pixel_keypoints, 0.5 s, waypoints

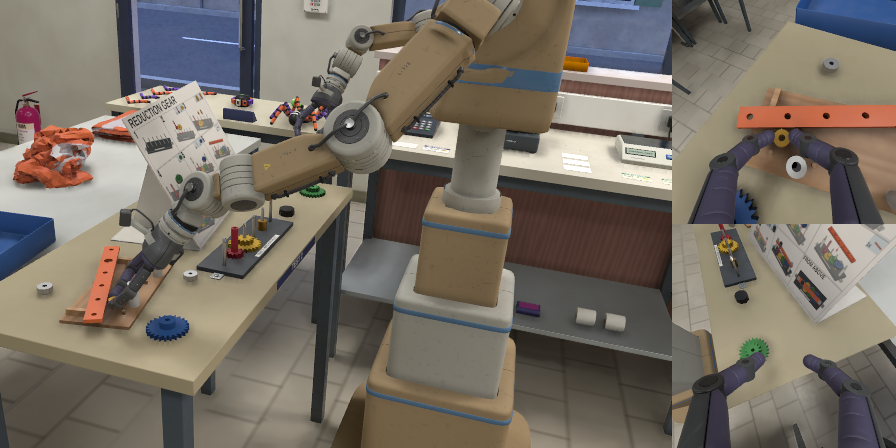R -76 -237 1717, -46 87 -16, -77 -30 57, 44, tips 0 -30 146, 0 30 147. L -372 122 1085, -68 72 14, -23 -39 89, 15, tips 0 13 146, 0 -18 146. Base. Camera 594, 7 -92 -39

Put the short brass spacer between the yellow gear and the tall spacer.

R491311500479371501463364499t500500500i500500501 L335487501297549518291557529t500495498i500510497 B500500500
